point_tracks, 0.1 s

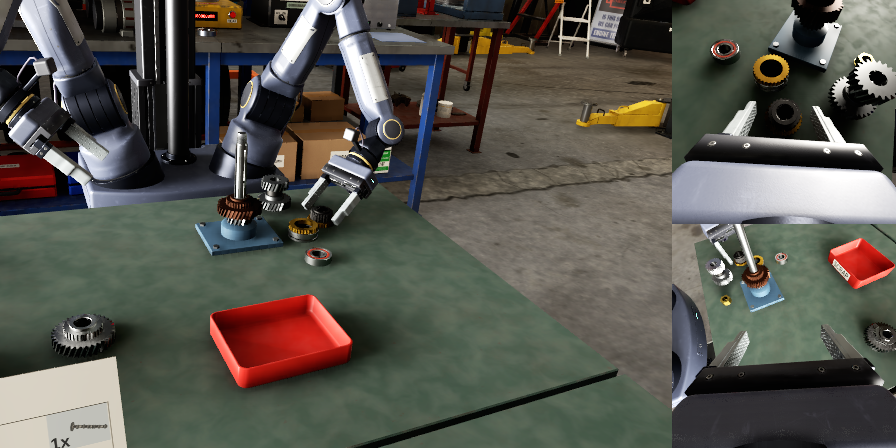R -405 -100 1039, 70 61 38, 10 44 -89, 105. L -28 -28 1301, -60 76 -24, -71 -36 60, 78. Base. Camera 1362, 10 -90 -43
0: (27.0, 114.0, 0.994)
1: (99.7, 150.1, 1.095)
2: (81.1, 176.6, 0.983)
10: (355.7, 166.7, 1.329)
11: (305.5, 201.5, 1.330)
12: (338.5, 218.2, 1.271)
base: (0.000, 0.000, 0.000)

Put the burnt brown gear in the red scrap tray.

0: (56.3, 119.1, 1.019)
1: (125.0, 154.1, 1.120)
2: (108.9, 180.4, 1.008)
10: (359.2, 147.5, 1.312)
11: (308.4, 182.8, 1.313)
12: (341.9, 198.8, 1.254)
